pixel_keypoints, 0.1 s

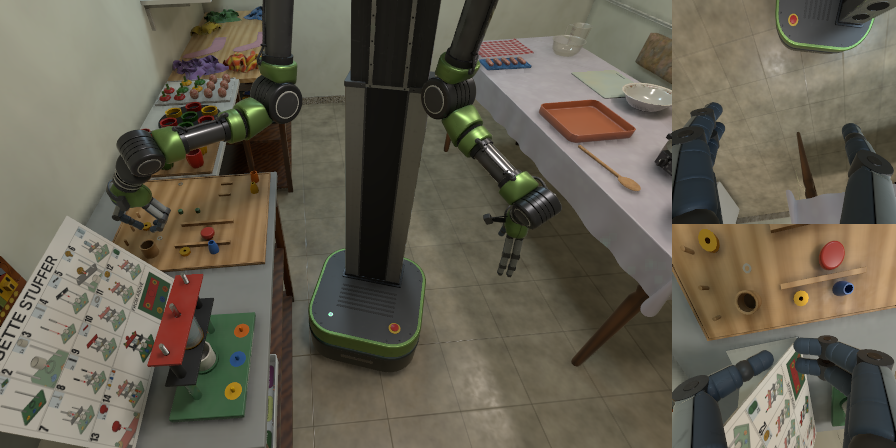R -475 11 934, 3 71 70, 100 -2 -2, 20, tips 0 -19 130, 12 18 131, -12 18 131. L 470 75 1029, 2 71 70, 25 -68 69, 126, tips 0 75 145, 12 -74 147, -12 -74 147. Base. Camera 809, -2 -71 -70

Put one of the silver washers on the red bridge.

R297448573306499567323499567t500500500i500500500m500500500 L680492500 B500500500
